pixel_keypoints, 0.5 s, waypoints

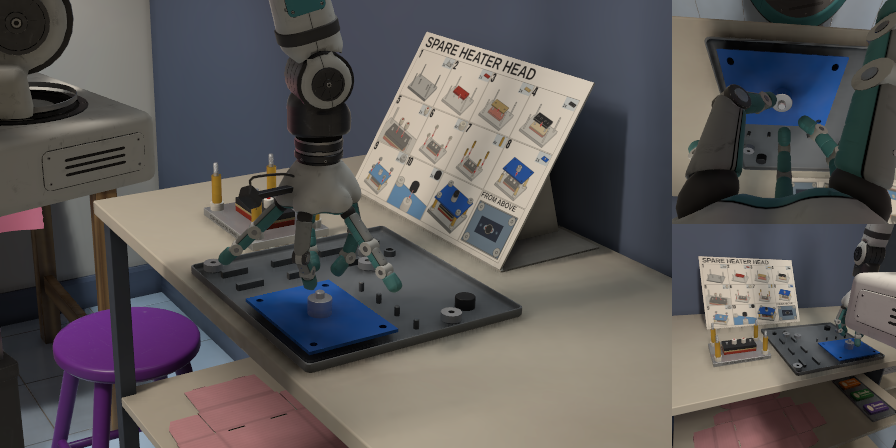R -22 59 1429, -1 93 36, 35 -34 87, 40, tips 0 -28 147, 113 -37 129, 16 23 146, -16 23 146, -112 -37 129. Base. Camera 645, 1 -93 -36

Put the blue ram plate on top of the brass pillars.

R483481509474625508491598508t500500500i500500500m500500500r500499500l500500500 B500500500
